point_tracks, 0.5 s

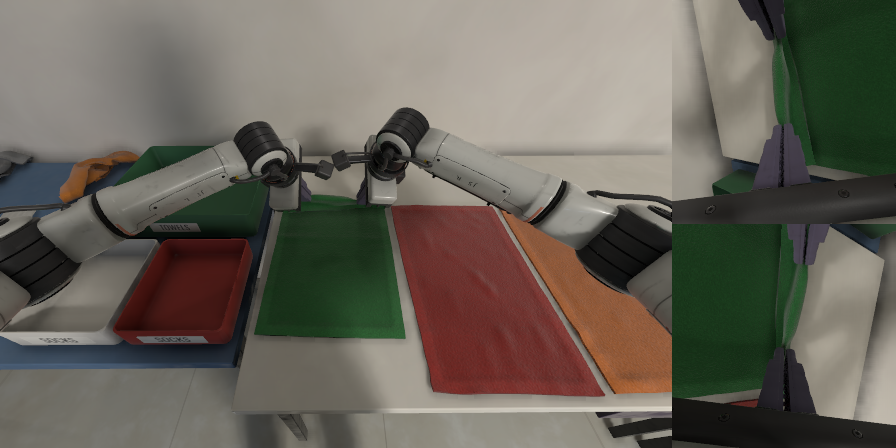R 63 -62 644, -14 26 96, 0 -96 27, 3. L -73 -69 645, 14 15 98, 0 99 -15, 2. Base. Head 0 46. Camera 1286, 0 -70 -72
0: (375.4, 175.4, 0.530)
1: (361.5, 201.5, 0.641)
2: (361.3, 192.6, 0.647)
10: (289.1, 178.5, 0.527)
11: (304.3, 198.8, 0.643)
12: (304.4, 189.8, 0.646)
base: (0.000, 0.000, 0.000)
head: (0.001, 0.799)

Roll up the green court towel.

0: (375.9, 183.5, 0.526)
1: (361.2, 204.6, 0.641)
2: (361.1, 196.0, 0.645)
10: (289.2, 185.6, 0.525)
11: (304.5, 202.1, 0.642)
12: (304.6, 193.9, 0.644)
head: (0.001, 0.798)
